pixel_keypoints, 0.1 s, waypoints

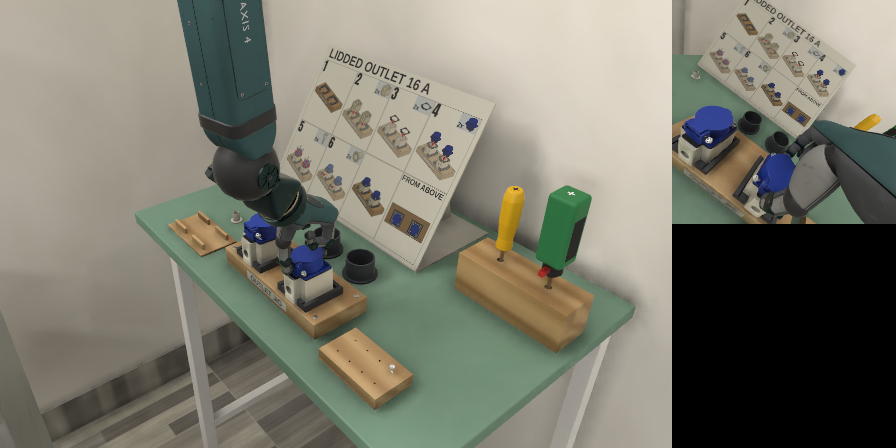R -44 49 875, -10 77 63, 77 -34 54, 32, tips 15 13 124, 15 77 126, 6 44 68. Base. Camera 608, 1 -84 -54

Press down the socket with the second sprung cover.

R475450501460555505480542495t500505499i501497499m500500501 B500500500
